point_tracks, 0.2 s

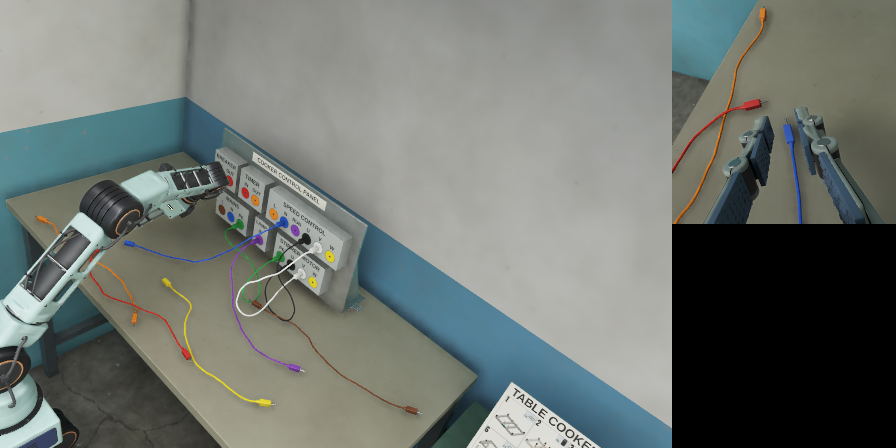R -542 -12 1540, -82 38 43, 18 -55 82, 26. Base. Camera 1072, 20 -80 -57
0: (168.6, 201.6, 1.488)
1: (134.5, 223.3, 1.521)
2: (142.4, 214.2, 1.559)
base: (0.000, 0.000, 0.000)

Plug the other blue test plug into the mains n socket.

0: (166.1, 207.9, 1.500)
1: (132.2, 229.4, 1.532)
2: (139.9, 220.2, 1.570)
